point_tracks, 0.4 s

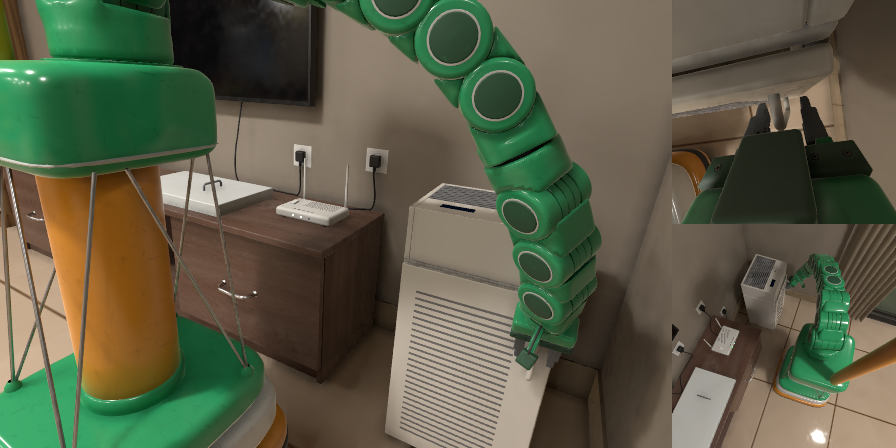R 375 243 741, 20 68 70, 87 21 -45, 45. Camera 855, 4 -94 -34
0: (544.8, 319.2, 0.657)
1: (515.3, 345.7, 0.755)
2: (552.9, 358.0, 0.726)

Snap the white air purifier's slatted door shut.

0: (545.4, 311.7, 0.622)
1: (508.9, 338.3, 0.725)
2: (559.3, 354.7, 0.688)
